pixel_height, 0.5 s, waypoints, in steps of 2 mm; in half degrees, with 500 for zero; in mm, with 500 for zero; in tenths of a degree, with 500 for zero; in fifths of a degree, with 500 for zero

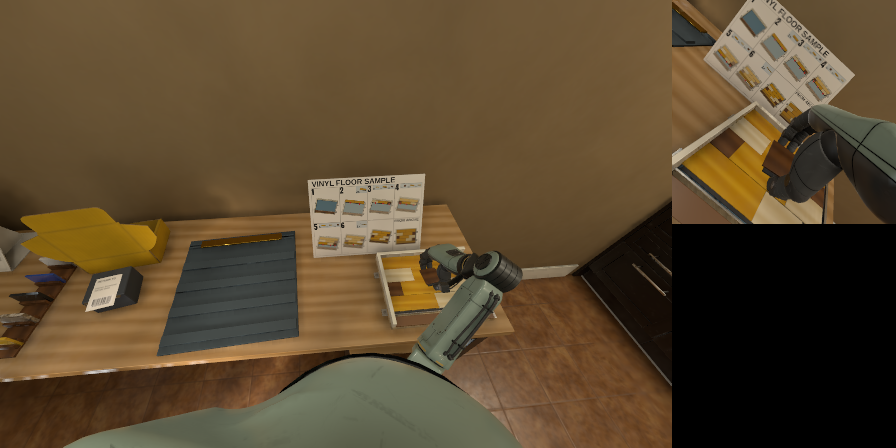R 301 699 401, 1 100 2, -21 -2 98, 52, tips 19 20 149, 31 92 150, 8 92 150, -13 52 68. Base. Head 23 49. Camera 1683, 0 75 66, 100 0 0

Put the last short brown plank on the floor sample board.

R480282489500512501486t500510499i500495500m500495499r500500500 B500500500
